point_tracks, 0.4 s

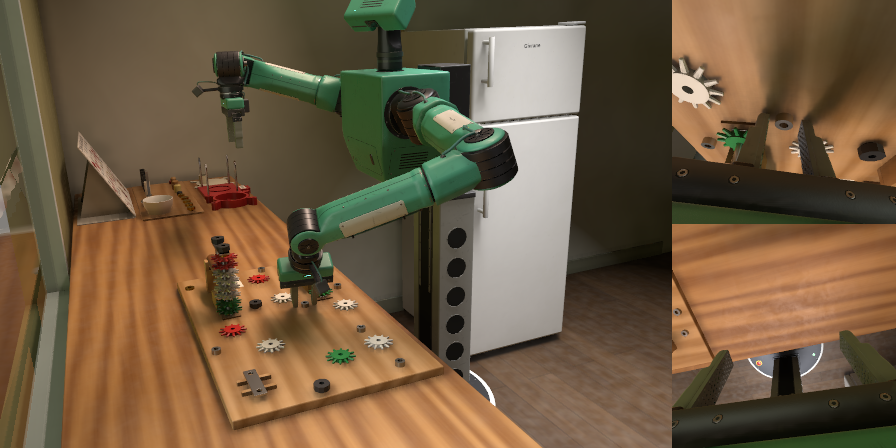R -285 -236 1710, 4 95 30, -32 -27 91, 110. L -69 165 1318, -5 72 69, -98 11 -18, 31. Base. Camera 580, -4 -95 -30
0: (230.6, 96.5, 1.674)
1: (238.6, 143.0, 1.651)
2: (230.6, 136.4, 1.769)
10: (304.3, 261.5, 1.235)
11: (292.1, 300.3, 1.314)
12: (315.0, 297.2, 1.323)
base: (0.000, 0.000, 0.000)

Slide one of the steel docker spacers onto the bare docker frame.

0: (230.5, 96.5, 1.674)
1: (238.5, 143.1, 1.651)
2: (230.5, 136.4, 1.769)
10: (304.2, 261.8, 1.235)
11: (299.0, 299.5, 1.317)
12: (308.0, 298.3, 1.320)
